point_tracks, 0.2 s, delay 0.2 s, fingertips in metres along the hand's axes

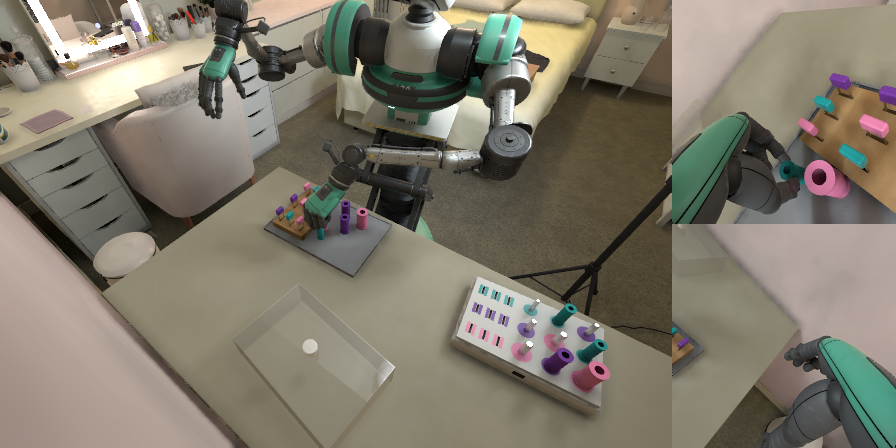R -285 -323 879, 2 69 73, -42 67 -62, 96, tips 15 -12 123, 21 106 124, 4 106 125, -13 107 122, -28 104 102. L -44 -1 899, 3 68 73, 84 -41 35, 7, tips 15 -32 124, 15 -63 125, 7 -44 71, -10 -40 63, -21 -39 57. Base. Camera 719, -2 -69 -73
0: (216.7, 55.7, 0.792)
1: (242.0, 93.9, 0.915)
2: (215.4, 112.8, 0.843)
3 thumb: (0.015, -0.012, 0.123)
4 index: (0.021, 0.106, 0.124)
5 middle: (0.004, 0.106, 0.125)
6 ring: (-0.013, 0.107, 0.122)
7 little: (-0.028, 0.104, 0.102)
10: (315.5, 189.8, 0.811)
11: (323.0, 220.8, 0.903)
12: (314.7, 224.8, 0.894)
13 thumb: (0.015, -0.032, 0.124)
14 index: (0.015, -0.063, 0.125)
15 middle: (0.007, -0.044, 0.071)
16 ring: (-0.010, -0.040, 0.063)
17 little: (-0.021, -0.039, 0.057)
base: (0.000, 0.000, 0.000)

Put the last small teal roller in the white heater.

10: (323.2, 183.8, 0.782)
11: (329.0, 216.8, 0.874)
12: (322.7, 220.1, 0.866)
13 thumb: (0.016, -0.046, 0.120)
14 index: (0.017, -0.050, 0.121)
15 middle: (0.007, -0.044, 0.067)
16 ring: (-0.010, -0.040, 0.059)
17 little: (-0.021, -0.039, 0.055)
